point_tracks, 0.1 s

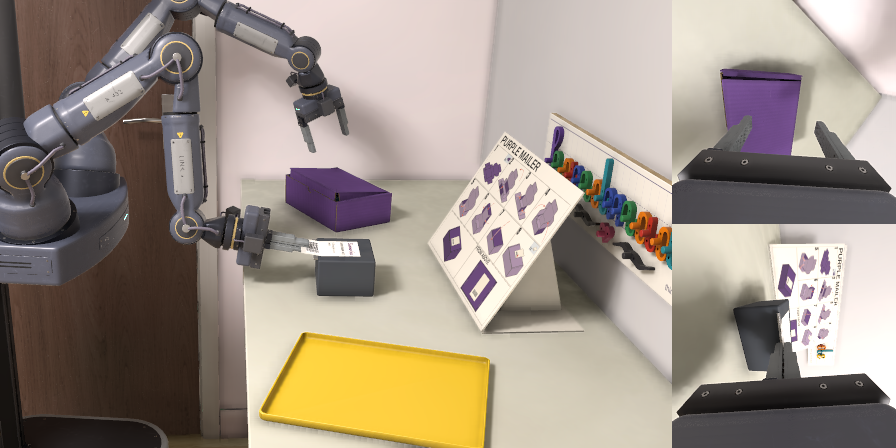R -66 42 1565, 98 18 12, 21 -92 -33, 0. L -19 -211 1981, 25 83 50, 81 -46 37, 90. Base. Camera 1518, 4 -94 -35
0: (240.4, 233.5, 1.551)
1: (300.4, 249.0, 1.569)
2: (302.4, 239.5, 1.562)
10: (314.9, 93.6, 1.921)
11: (345.3, 128.3, 2.002)
12: (309.2, 147.3, 1.961)
base: (0.000, 0.000, 0.000)

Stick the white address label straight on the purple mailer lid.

0: (232.3, 214.3, 1.540)
1: (292.4, 231.4, 1.559)
2: (294.9, 219.9, 1.551)
10: (315.1, 93.6, 1.921)
11: (345.5, 128.4, 2.002)
12: (309.3, 147.4, 1.961)
